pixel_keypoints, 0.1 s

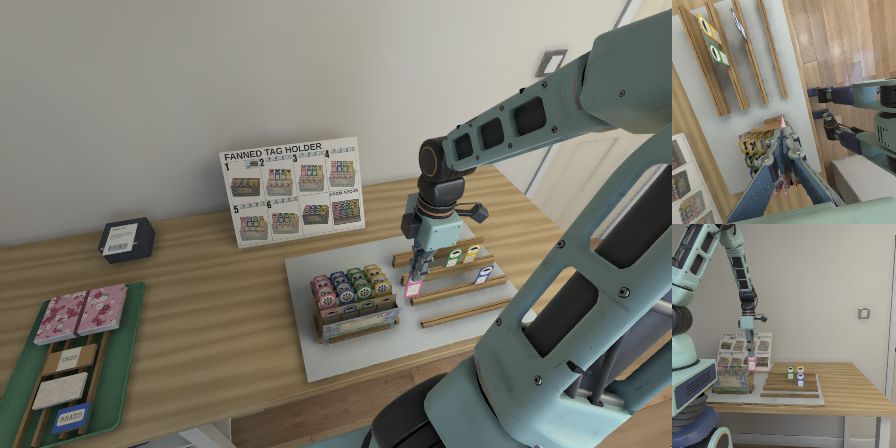R 173 101 679, 1 72 69, 26 67 -70, 0. Base. Head -15 45. Camera 783, 0 -71 -71

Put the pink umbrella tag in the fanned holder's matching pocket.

R564510483555567481558575487 E500500
